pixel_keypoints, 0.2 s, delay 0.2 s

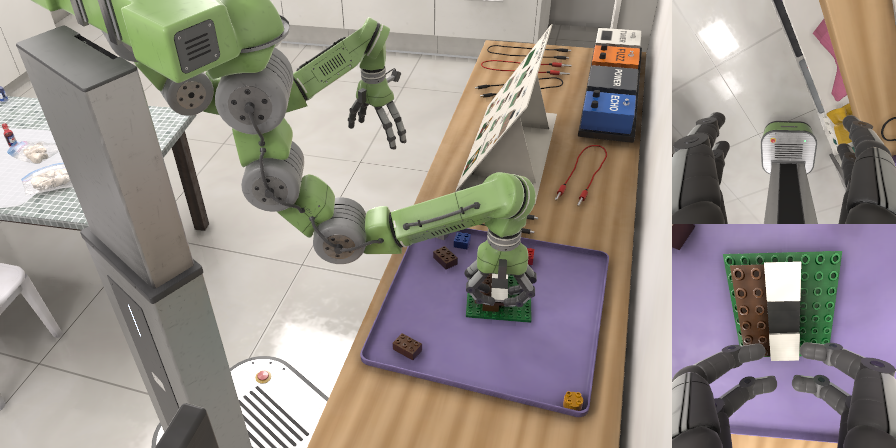R 321 149 1380, 9 79 61, 98 5 -20, 34, tips 19 -26 131, 18 24 131, -18 16 128, -18 -15 128. L 103 -237 1781, 8 77 64, 68 43 -60, 126, tips 18 74 147, 18 -74 147, -18 -74 147, -18 74 147. Base. Camera 1068, -9 -77 -64

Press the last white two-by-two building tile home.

R663540500651610497669611500t500511499i500492499m500497502r500503502 L537298500 B500500500
